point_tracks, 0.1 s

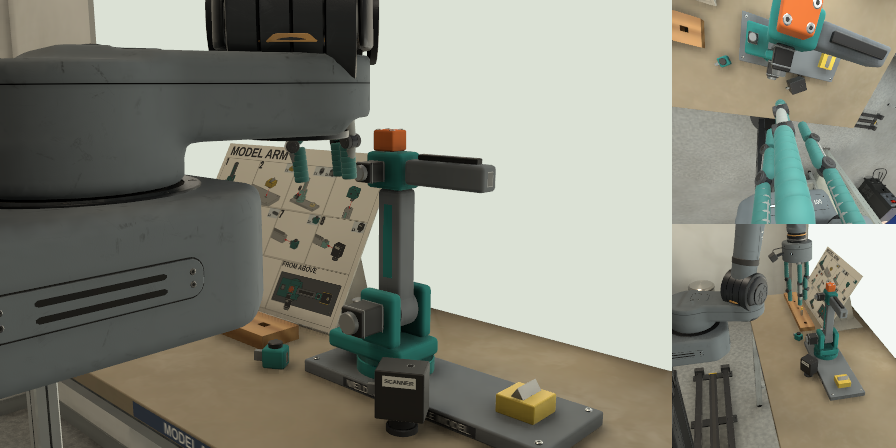R -7 -63 789, 10 99 14, 98 -12 16, 47. Base. Camera 373, -1 -98 -19
0: (317.4, 53.6, 0.772)
1: (298.1, 168.9, 0.783)
2: (358.6, 162.3, 0.794)
base: (0.000, 0.000, 0.000)

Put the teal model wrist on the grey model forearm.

0: (287.5, 87.4, 0.804)
1: (275.2, 198.8, 0.808)
2: (332.1, 189.1, 0.827)
